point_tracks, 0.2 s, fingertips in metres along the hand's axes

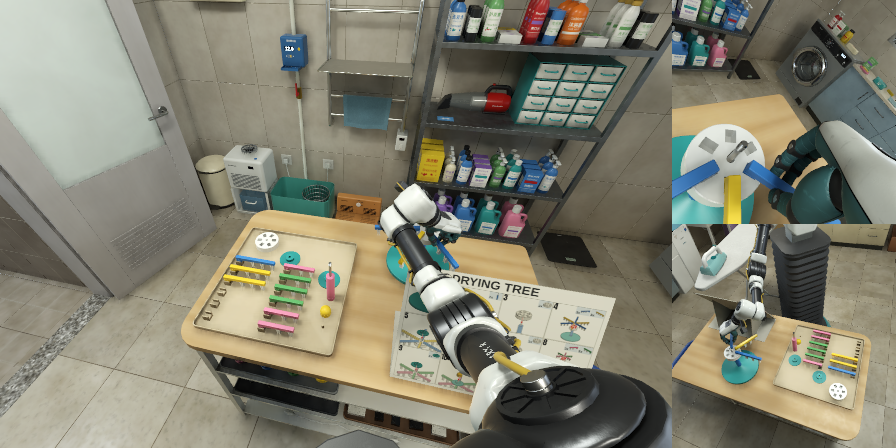R 298 50 862, 9 72 69, 94 -29 17, 6, tips 15 35 124, 24 57 126, 6 57 126, -10 43 56, -22 42 51. Base. Head -30 42. Camera 790, 0 -74 -67
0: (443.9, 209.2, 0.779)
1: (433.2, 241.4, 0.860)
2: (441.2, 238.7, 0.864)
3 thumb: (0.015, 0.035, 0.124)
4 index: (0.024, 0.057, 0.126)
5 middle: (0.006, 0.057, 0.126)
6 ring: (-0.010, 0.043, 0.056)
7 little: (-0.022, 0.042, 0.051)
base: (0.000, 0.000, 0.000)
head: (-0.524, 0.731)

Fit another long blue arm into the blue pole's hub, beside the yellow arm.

0: (443.8, 209.1, 0.779)
1: (433.3, 241.4, 0.859)
2: (441.0, 238.7, 0.864)
3 thumb: (0.015, 0.034, 0.124)
4 index: (0.024, 0.058, 0.126)
base: (0.000, 0.000, -0.001)
